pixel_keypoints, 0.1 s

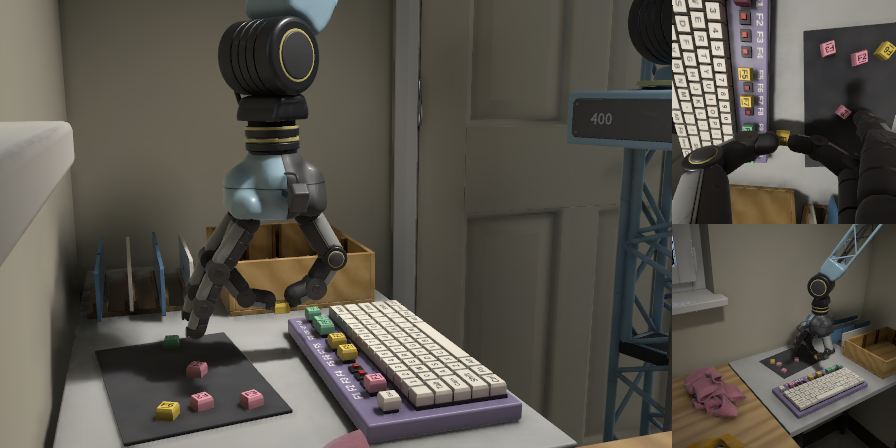R -65 92 801, 2 98 19, -95 8 -29, 10, tips 0 -19 158, 30 99 175, 0 14 160, -30 98 175. Base. Camera 306, 0 -98 -18

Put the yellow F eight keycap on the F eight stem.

R472467499486618497470621501t500506497i500498501m500491495r500497501 B500500500
